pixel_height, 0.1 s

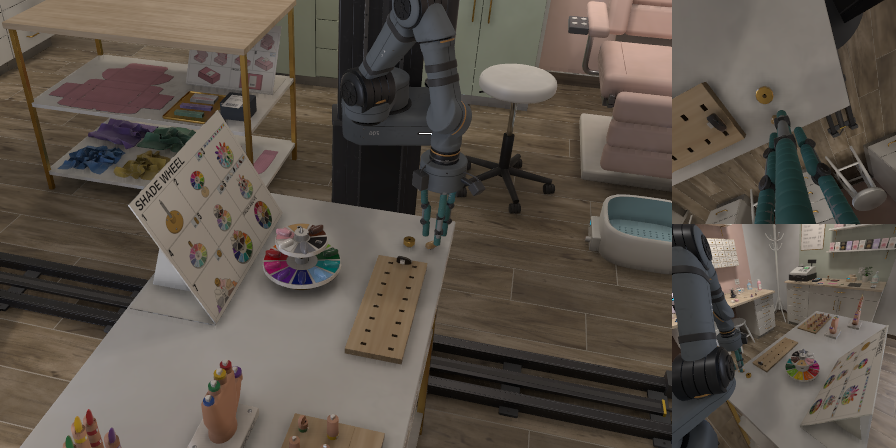R 240 943 1334, 0 100 0, -3 0 100, 32. Base. Camera 985, 1 57 82, 100 -1 0

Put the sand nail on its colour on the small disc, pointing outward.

R435233040 B500500500
